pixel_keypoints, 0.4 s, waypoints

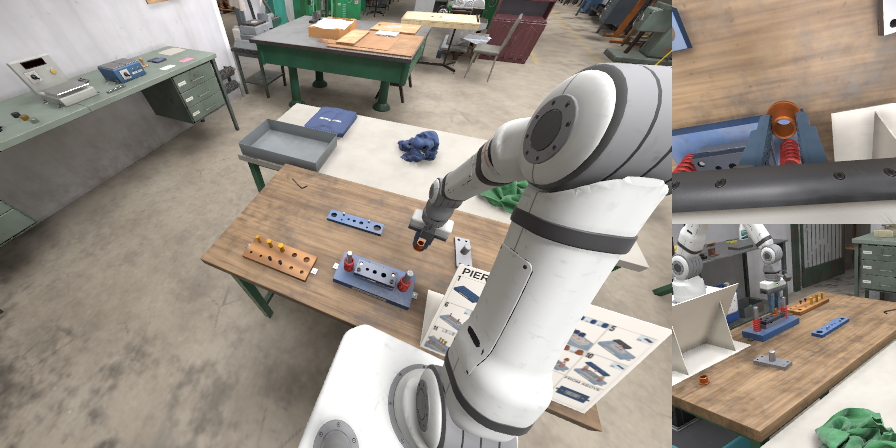R 278 63 734, 0 63 78, 89 36 -29, 24. Base. Camera 766, 0 -62 -78

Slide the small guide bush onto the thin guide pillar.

R547491456537525457544529467 B500500500
